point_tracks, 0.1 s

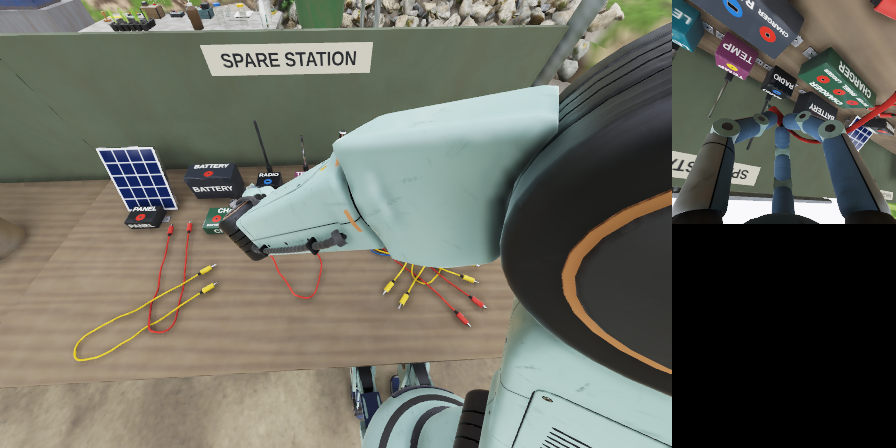R -177 -58 561, -24 -25 94, -96 17 -20, 8, tips 0 -18 147, 9 2 144, -8 2 144. Base. Head -3 54. Camera 582, 0 -58 -81
0: (261.2, 209.0, 0.449)
1: (269.9, 199.0, 0.564)
2: (258.6, 200.7, 0.558)
3: (0.000, -0.018, 0.147)
4: (0.009, 0.002, 0.144)
5: (-0.008, 0.002, 0.144)
base: (0.000, 0.000, 0.000)
head: (-0.050, 0.949)

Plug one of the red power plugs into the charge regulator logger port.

0: (254.6, 203.1, 0.452)
1: (263.4, 196.1, 0.567)
2: (254.9, 195.0, 0.562)
4: (-0.001, 0.001, 0.140)
5: (0.003, 0.001, 0.138)
head: (-0.052, 0.947)
